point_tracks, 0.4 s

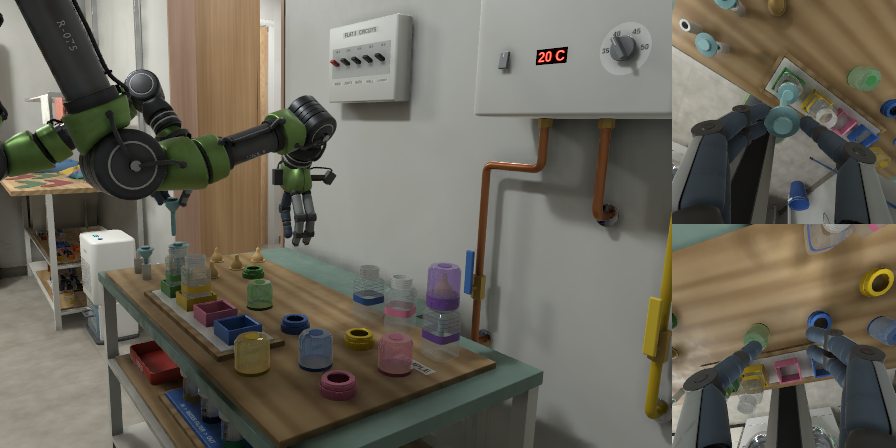R -84 20 1084, -2 98 18, 45 17 -87, 49, tips 0 -33 145, 12 32 147, -12 33 147. L -353 -56 1163, -3 98 19, 90 11 -41, 34, tips 0 26 146, 12 -24 146, -12 -26 147. Base. Camera 400, 2 -98 -18
0: (294.1, 173.8, 1.062)
1: (287.3, 229.8, 1.114)
2: (300.4, 236.3, 1.054)
3: (0.000, -0.033, 0.145)
4: (0.012, 0.032, 0.147)
5: (-0.012, 0.033, 0.147)
10: (171.0, 141.3, 1.140)
11: (182.1, 198.2, 1.152)
12: (162.9, 196.0, 1.174)
13: (0.000, 0.026, 0.146)
14: (0.012, -0.024, 0.146)
15: (-0.012, -0.026, 0.147)
base: (0.000, 0.000, 0.000)

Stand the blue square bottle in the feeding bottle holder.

0: (351.2, 181.5, 1.059)
1: (342.7, 237.2, 1.112)
2: (357.1, 244.3, 1.050)
3: (0.000, -0.034, 0.145)
10: (190.5, 146.9, 1.066)
11: (198.8, 207.4, 1.079)
12: (184.6, 205.5, 1.097)
13: (0.000, 0.023, 0.145)
14: (0.012, -0.021, 0.146)
15: (-0.012, -0.022, 0.146)
